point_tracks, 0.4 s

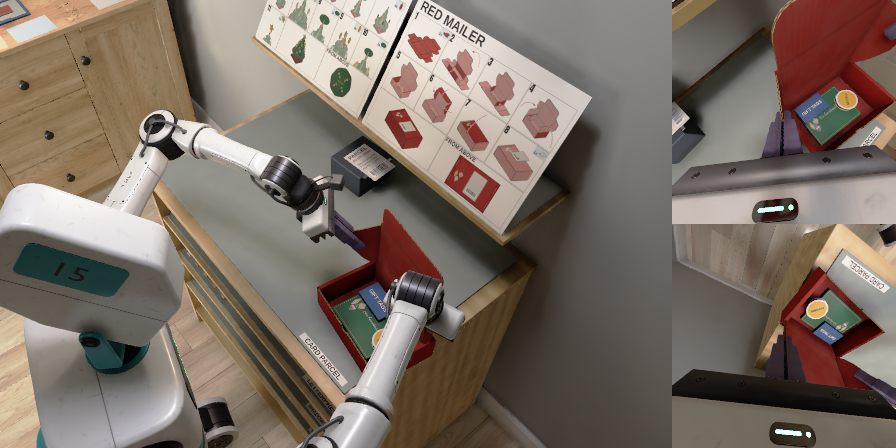R 177 191 1139, 21 33 92, -84 -42 34, 2. L 47 41 1296, 58 51 64, 1 78 -63, 2. Base. Camera 1190, -1 -63 -78
0: (423.9, 311.7, 1.028)
1: (433.5, 326.7, 1.135)
2: (423.2, 321.2, 1.142)
10: (323.9, 213.1, 1.219)
11: (356.8, 246.3, 1.289)
12: (356.5, 238.1, 1.303)
base: (0.000, 0.000, 0.000)

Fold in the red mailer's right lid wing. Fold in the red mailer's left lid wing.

0: (395.1, 305.1, 1.049)
1: (418.8, 325.9, 1.143)
2: (413.1, 317.7, 1.154)
10: (323.6, 243.0, 1.189)
11: (359.0, 257.3, 1.278)
12: (354.2, 250.7, 1.289)
